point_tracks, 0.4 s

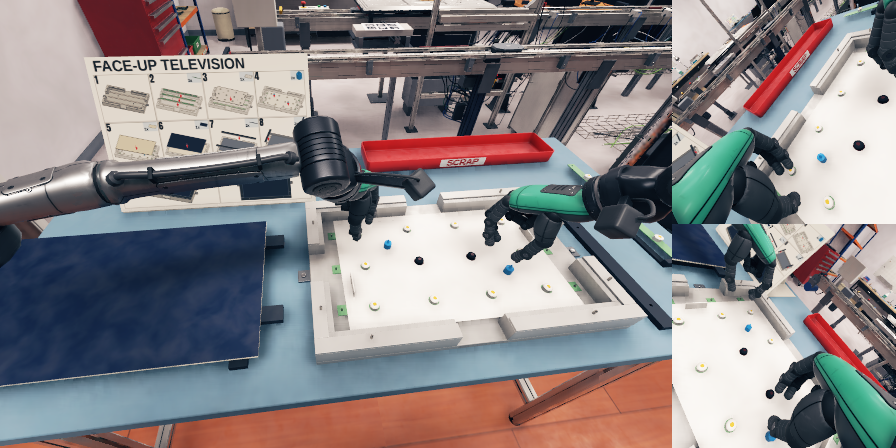R 273 35 478, -6 71 70, -56 -60 56, 27, tips 15 26 125, 24 68 126, 6 68 125, -10 40 66, -21 39 60. L 42 1 510, 4 71 71, -35 67 -65, 28, tips 15 -25 125, 24 -68 125, 7 -68 125, -10 -40 66, -21 -39 59. Base. Head -6 40. Camera 445, 1 -69 -72
0: (546.5, 184.9, 0.394)
1: (518.3, 254.4, 0.465)
2: (492.4, 235.4, 0.492)
3: (0.015, 0.026, 0.125)
4: (0.024, 0.068, 0.126)
5: (0.006, 0.068, 0.125)
6: (-0.010, 0.040, 0.066)
7: (-0.021, 0.039, 0.060)
10: (361.7, 164.6, 0.425)
11: (355.5, 233.5, 0.494)
12: (363.8, 214.8, 0.525)
13: (0.015, -0.025, 0.125)
14: (0.024, -0.068, 0.125)
15: (0.007, -0.068, 0.125)
16: (-0.010, -0.040, 0.066)
17: (-0.021, -0.039, 0.059)
base: (0.000, 0.000, 0.000)
head: (-0.106, 0.694)

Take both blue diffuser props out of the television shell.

0: (552.7, 207.1, 0.422)
1: (528.3, 268.1, 0.495)
2: (502.3, 250.2, 0.521)
3: (0.015, 0.025, 0.124)
6: (-0.010, 0.041, 0.067)
10: (400.0, 182.1, 0.459)
11: (385.2, 243.4, 0.529)
12: (392.3, 225.6, 0.560)
13: (0.015, -0.025, 0.124)
14: (0.024, -0.067, 0.125)
15: (0.007, -0.069, 0.125)
16: (-0.010, -0.040, 0.067)
17: (-0.020, -0.039, 0.060)
head: (-0.104, 0.691)
